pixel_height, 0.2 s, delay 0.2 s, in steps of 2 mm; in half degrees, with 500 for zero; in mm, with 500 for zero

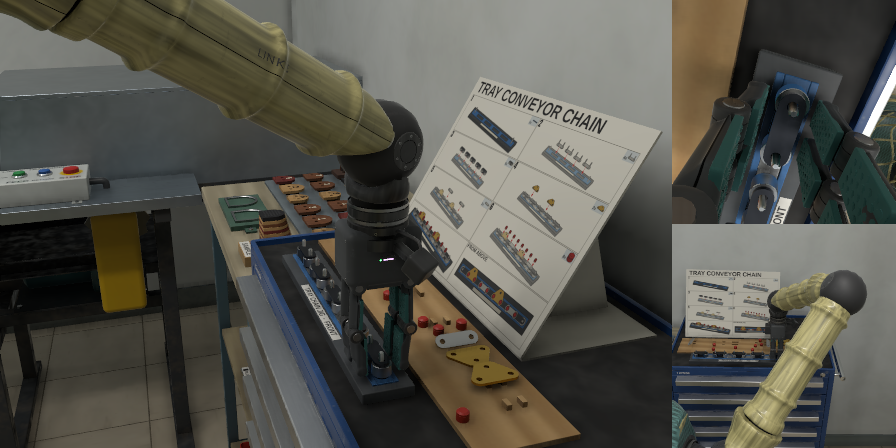R 40 397 668, 0 100 0, -96 0 -28, 34. Camera 1400, 0 35 94, 100 1 0

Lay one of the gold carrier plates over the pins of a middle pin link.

R377319518499497500500
